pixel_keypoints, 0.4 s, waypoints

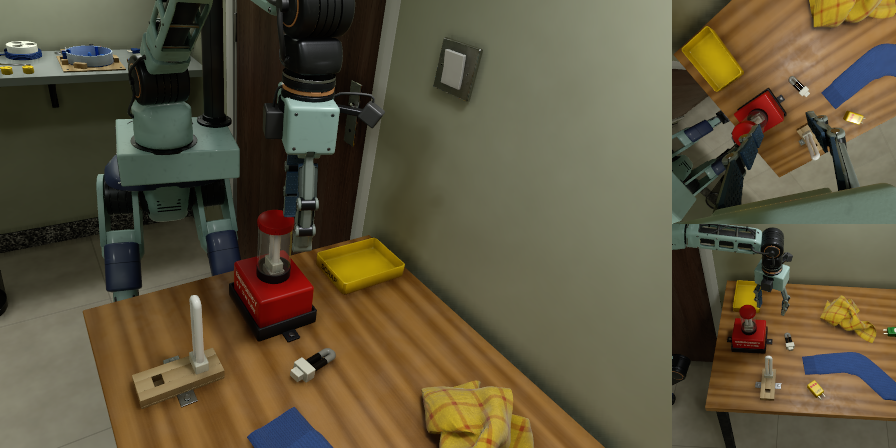R -54 -5 671, -11 84 54, 23 55 -81, 76. Camera 597, 11 -84 -53

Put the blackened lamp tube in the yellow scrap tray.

R481486487453568474495625502
